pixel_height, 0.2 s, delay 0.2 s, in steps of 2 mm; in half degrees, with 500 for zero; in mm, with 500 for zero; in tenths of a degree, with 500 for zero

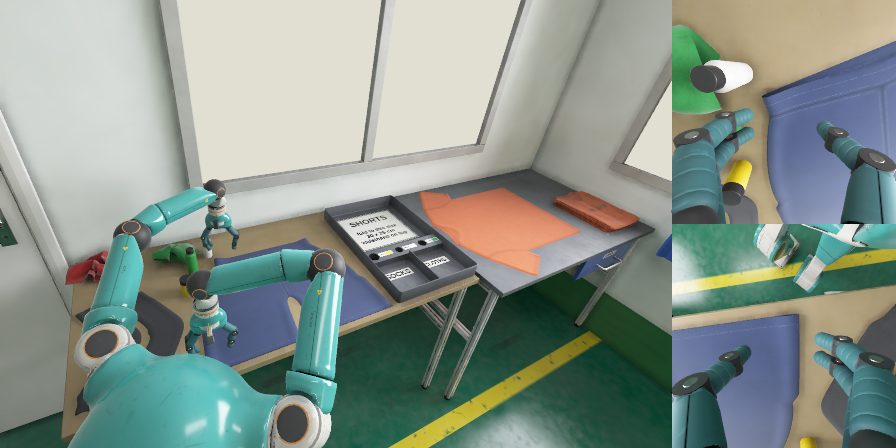R -269 853 629, 1 100 -1, -92 0 -39, 70, tips 0 -46 145, 12 41 147, -12 41 147. L -359 835 1061, 0 100 0, 100 0 6, 70, tips 0 46 146, 12 -41 147, -12 -41 147. Base. Camera 1727, 5 55 83, 100 -8 0

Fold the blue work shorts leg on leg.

R211348436500500500495t500503500i500500500m500500500 L220245445500499500489t500495500i500504500m500504500 B500500500
